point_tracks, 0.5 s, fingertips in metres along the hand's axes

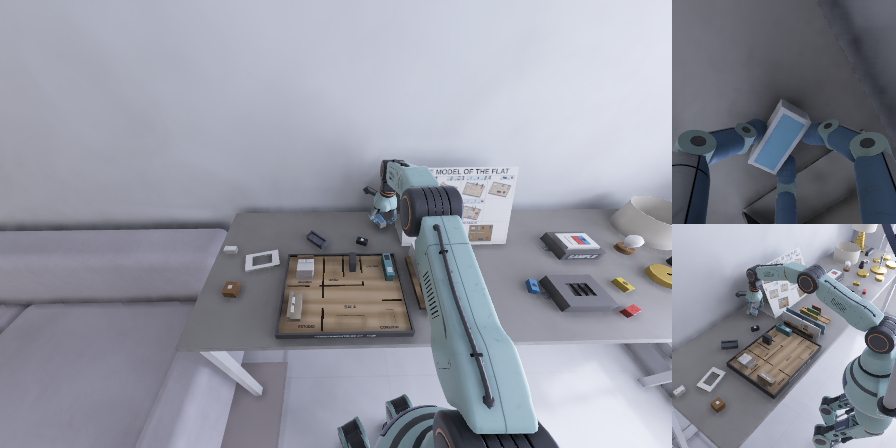R 193 -21 963, 0 64 77, 91 -31 26, 32, tips 0 -26 147, 19 14 145, -18 13 145. Base. Camera 692, 0 -72 -69
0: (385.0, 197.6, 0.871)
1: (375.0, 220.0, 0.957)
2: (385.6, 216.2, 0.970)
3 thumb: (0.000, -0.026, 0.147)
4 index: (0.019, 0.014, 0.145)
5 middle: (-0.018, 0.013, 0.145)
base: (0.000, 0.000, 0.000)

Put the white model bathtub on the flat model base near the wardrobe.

0: (377.1, 191.3, 0.780)
1: (368.0, 215.7, 0.868)
2: (376.9, 213.7, 0.876)
3 thumb: (0.000, -0.015, 0.144)
4 index: (0.020, 0.008, 0.144)
5 middle: (-0.019, 0.006, 0.145)
